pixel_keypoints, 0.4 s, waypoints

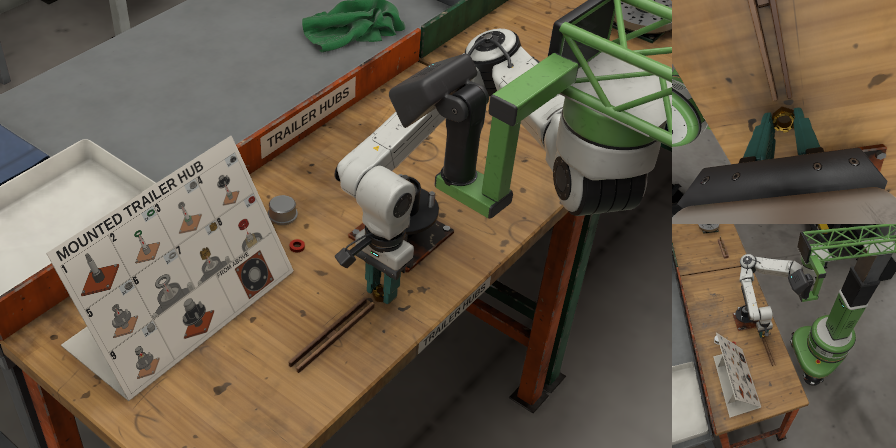R 83 118 1738, 0 74 67, -75 -45 49, 29. Base. Camera 1280, 0 -74 -68

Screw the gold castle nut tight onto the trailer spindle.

R548506490554588491536572489
